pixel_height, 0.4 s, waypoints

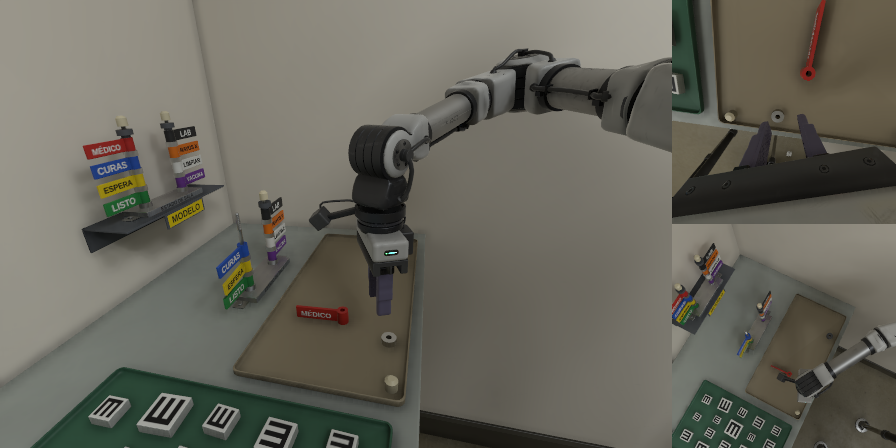R 52 300 422, -1 100 0, -13 0 99, 38. Camera 381, -2 38 92, 100 5 0

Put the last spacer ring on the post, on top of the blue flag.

R388315054500507500500
